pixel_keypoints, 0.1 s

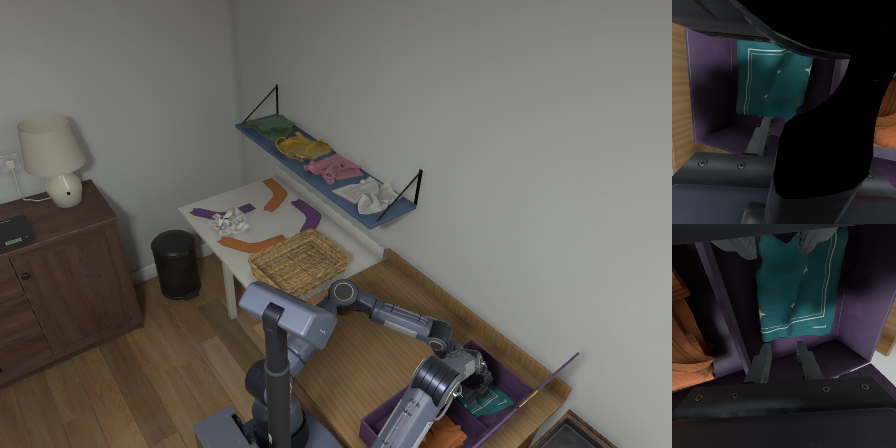R 454 556 1564, 33 71 62, 76 -59 28, 33. L 386 494 1630, 33 71 62, -76 59 -27, 33. Base. Camera 1445, 4 -80 -60

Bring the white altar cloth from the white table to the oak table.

R638723493637765492650744494 L610683494610724492624705495
